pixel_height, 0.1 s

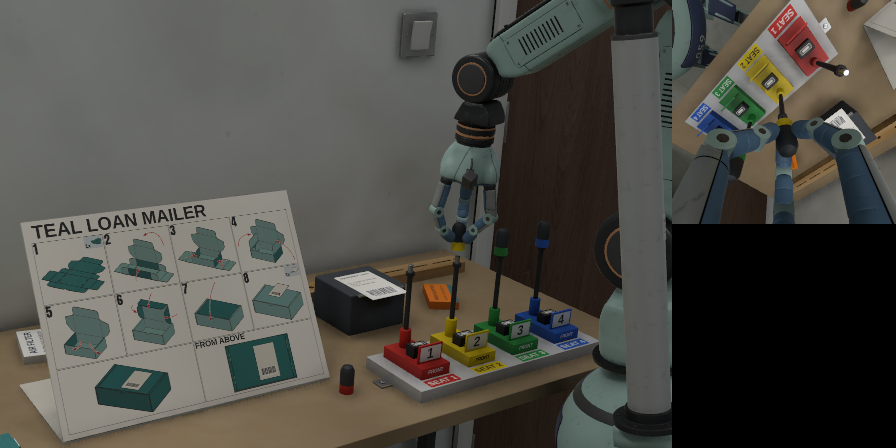R 222 487 1531, -5 100 4, -79 -6 61, 15, tips 0 -14 145, 15 9 145, -14 8 145. Base. Camera 702, 2 30 95, 100 -5 0

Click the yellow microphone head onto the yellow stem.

R459233214500500500485t500520488i472485480m527486481 B500500500
